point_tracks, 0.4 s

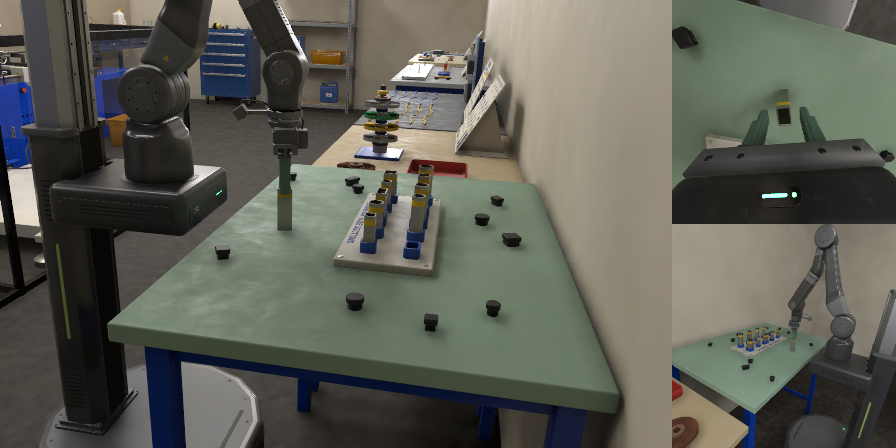R -104 -79 1224, -4 94 33, -10 -33 94, 44. Base. Camera 431, 3 -94 -33
0: (283.9, 124.5, 1.184)
1: (283.9, 188.1, 1.193)
2: (283.1, 179.5, 1.254)
base: (0.000, 0.000, 0.000)

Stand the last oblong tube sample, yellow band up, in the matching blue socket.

0: (284.0, 136.2, 1.192)
1: (284.0, 199.3, 1.201)
2: (283.2, 190.2, 1.262)
